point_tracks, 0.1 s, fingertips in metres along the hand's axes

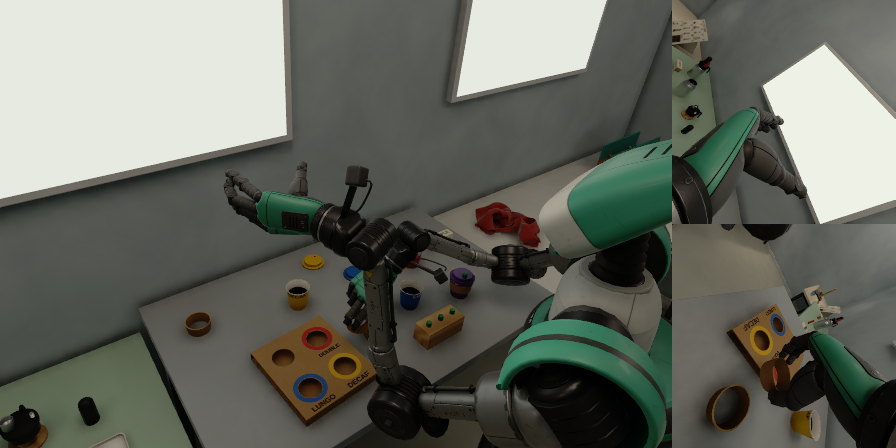R 57 212 1070, -33 72 62, -59 36 -73, 51, tips 15 14 125, 24 81 126, 6 79 125, -10 42 58, -22 41 52. L -111 -83 754, -33 -61 72, 94 -19 27, 96, tips 15 12 123, 21 -106 124, 4 -106 125, -13 -107 122, -28 -104 102. Base. Camera 852, 3 -84 -54
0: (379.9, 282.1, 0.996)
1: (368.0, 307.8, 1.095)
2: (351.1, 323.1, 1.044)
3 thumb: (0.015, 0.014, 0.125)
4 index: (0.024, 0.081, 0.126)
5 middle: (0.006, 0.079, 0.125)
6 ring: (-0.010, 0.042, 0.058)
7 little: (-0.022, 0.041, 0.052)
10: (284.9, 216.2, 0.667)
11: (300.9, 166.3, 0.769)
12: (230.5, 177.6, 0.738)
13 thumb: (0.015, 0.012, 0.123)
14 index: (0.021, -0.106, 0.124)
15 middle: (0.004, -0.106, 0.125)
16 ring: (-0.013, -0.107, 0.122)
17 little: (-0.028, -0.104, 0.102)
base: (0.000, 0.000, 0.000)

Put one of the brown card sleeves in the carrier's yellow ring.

0: (377.1, 300.3, 0.957)
1: (361.8, 327.4, 1.050)
2: (349.1, 341.3, 1.007)
3 thumb: (0.016, 0.021, 0.124)
4 index: (0.023, 0.078, 0.125)
5 middle: (0.005, 0.075, 0.124)
7 little: (-0.021, 0.041, 0.052)
10: (284.8, 216.2, 0.667)
11: (300.9, 166.4, 0.769)
12: (230.4, 177.7, 0.738)
